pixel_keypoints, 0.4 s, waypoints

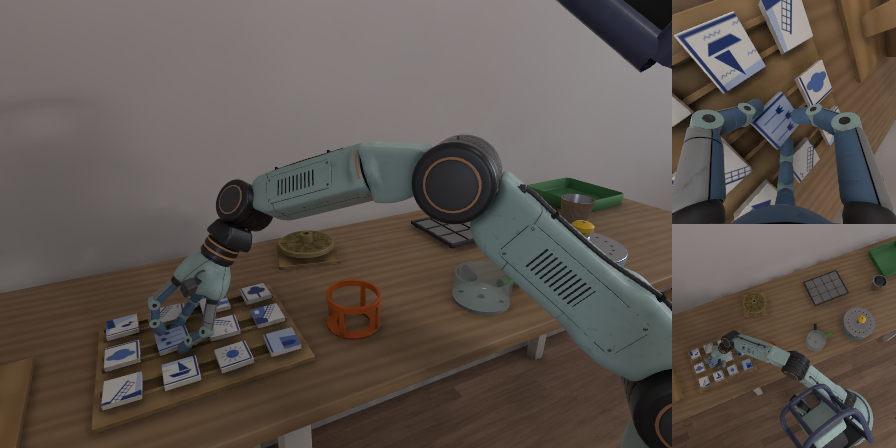R -280 185 711, -52 86 5, -76 -49 43, 43, tips 0 -35 147, 16 9 142, -29 21 147. Base. Camera 1260, -2 -92 -39

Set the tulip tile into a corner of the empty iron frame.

R392535505364633515350608510t500512497i500500500m511483494 B500500500
